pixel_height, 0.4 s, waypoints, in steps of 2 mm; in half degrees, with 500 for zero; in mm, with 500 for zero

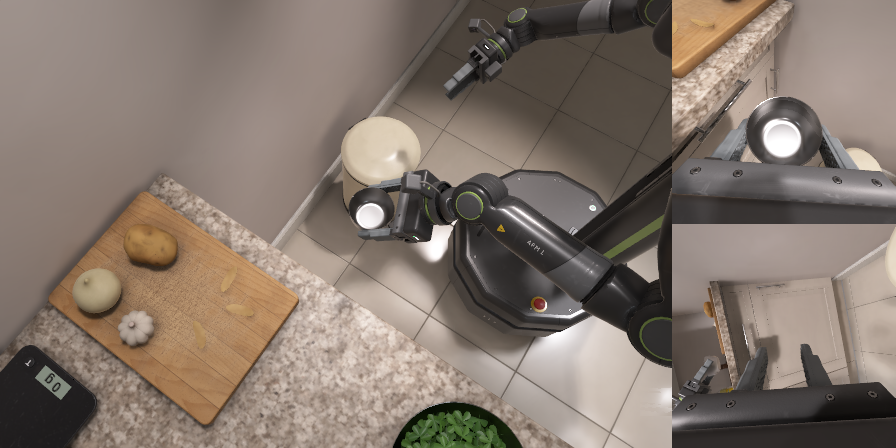R 240 1014 718, -76 34 -56, 28 94 20, 40. L 39 841 343, -75 64 17, 22 -1 98, 78. Camera 1784, -3 93 36, 100 3 0

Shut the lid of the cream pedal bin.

R450089385 L333289487499478500494
